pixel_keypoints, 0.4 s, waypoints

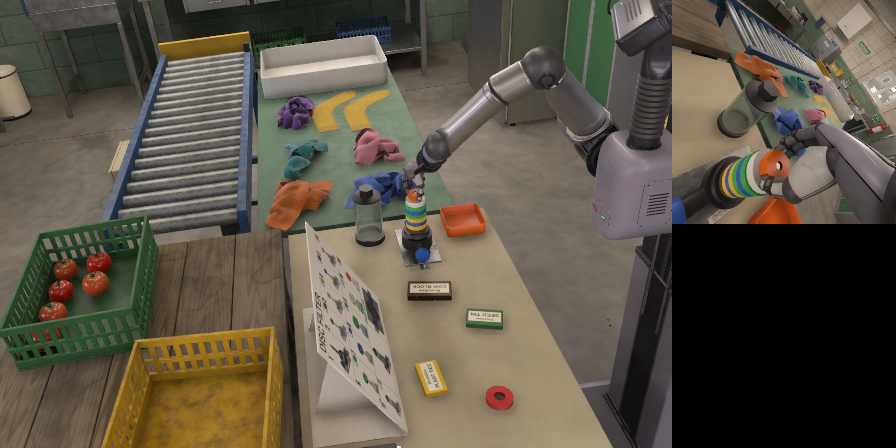R 208 -82 1717, 10 82 56, -47 -46 76, 31, tips 14 16 105, 20 60 105, 5 60 105, -9 36 47. Base. Camera 1093, -10 -82 -56

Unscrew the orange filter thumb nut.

R577394500589454508567454491t501499500i499503500m499502500r500500501 B501499500
